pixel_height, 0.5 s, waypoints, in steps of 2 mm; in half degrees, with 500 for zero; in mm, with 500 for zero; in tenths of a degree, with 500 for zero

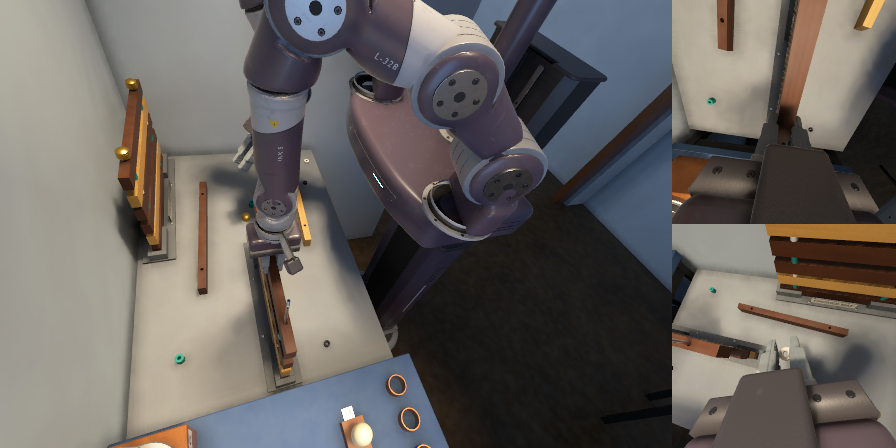R -140 555 622, -51 75 -42, -64 0 77, 18. L -28 584 348, -1 100 0, 95 1 30, 20. Base. Camera 1522, 15 76 63, 98 -19 0

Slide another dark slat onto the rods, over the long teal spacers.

R241162483500500500494 L271268459500499499515 B500500500
